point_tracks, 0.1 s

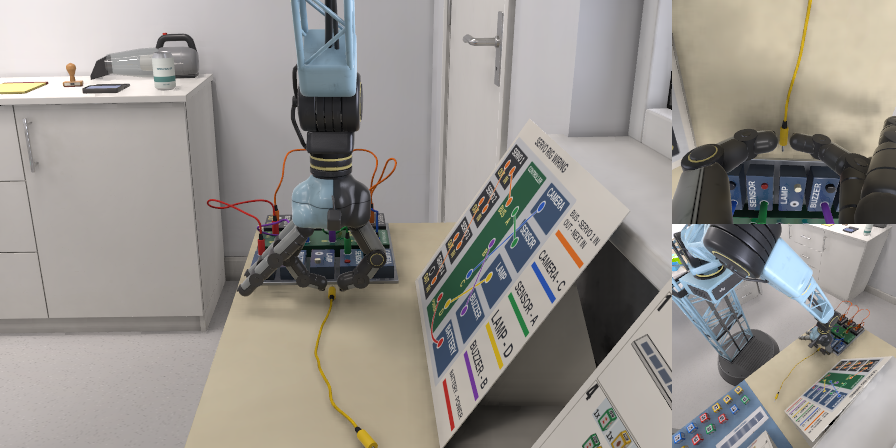R -6 94 1073, 1 94 34, -100 0 1, 14, tips 0 -20 158, 30 125 157, 0 17 160, -30 122 159. Base. Camera 463, -2 -94 -33
0: (330.4, 209.8, 1.033)
1: (342.3, 285.9, 1.073)
2: (319.7, 285.9, 1.074)
3: (0.000, -0.020, 0.158)
4: (0.030, 0.125, 0.157)
5: (0.000, 0.017, 0.160)
6: (-0.030, 0.122, 0.159)
base: (0.000, 0.000, 0.000)

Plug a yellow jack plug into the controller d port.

0: (329.1, 219.8, 1.038)
1: (341.3, 295.1, 1.078)
2: (318.7, 295.2, 1.078)
5: (0.000, 0.018, 0.160)
6: (-0.030, 0.126, 0.156)
